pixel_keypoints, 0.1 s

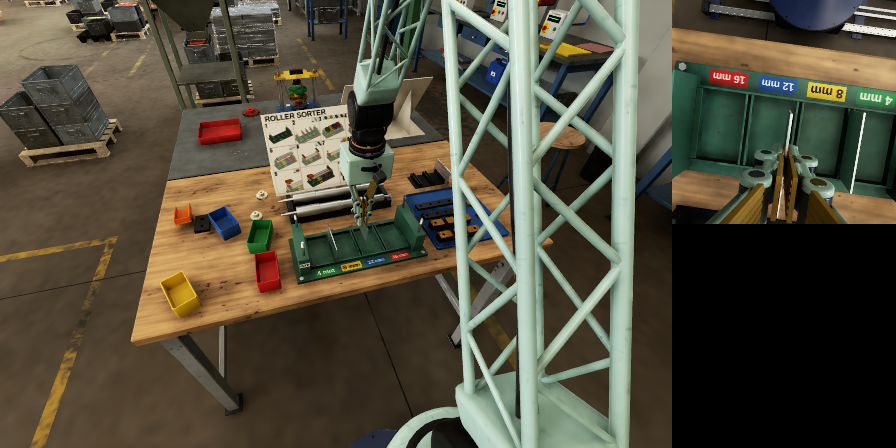R 78 -18 893, 1 70 71, -97 19 -18, 1. Base. Head -15 45. Camera 738, 0 -71 -71

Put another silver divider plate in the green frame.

R523457510523502507519503509 B500500500 E500500
